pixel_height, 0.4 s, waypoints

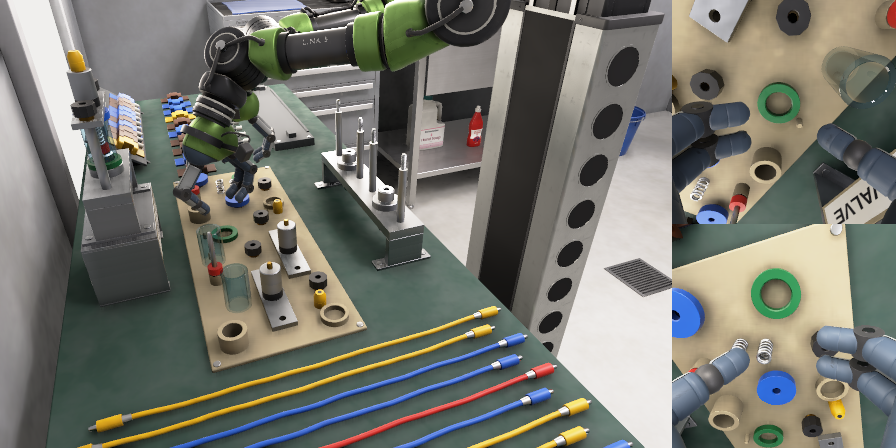R -196 420 920, 0 100 0, 98 0 18, 46, tips 0 -33 132, 12 30 133, -12 30 133. L -198 411 720, 1 100 0, -65 0 -76, 46, tips 0 32 132, 12 -31 133, -12 -30 133. Base. Camera 478, -1 53 85, 100 2 0

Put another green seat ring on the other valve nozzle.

R240172016501509500505t500498500i500503500m500503500 L222228015501518501505t500502500i500498500m500497500 B500500500
